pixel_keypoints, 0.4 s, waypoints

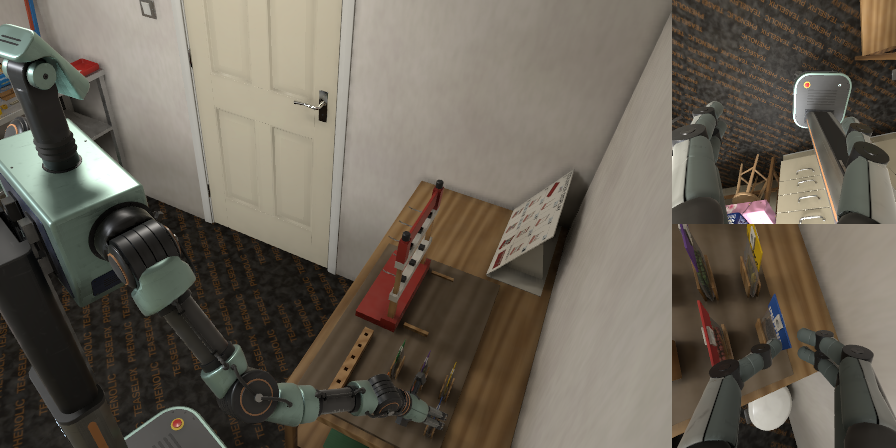R 238 478 1298, 58 43 69, 70 16 -70, 16, tips 0 -11 145, 12 22 146, -12 23 147. L -585 91 1580, -8 72 68, 66 55 -51, 126, tips 0 75 145, 12 -74 147, -12 -74 147. Base. Camera 1329, 5 -75 -66

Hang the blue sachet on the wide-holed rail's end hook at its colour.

R570768517589778513598785517t500500500i500500500m500500500 L301501501 B500500500
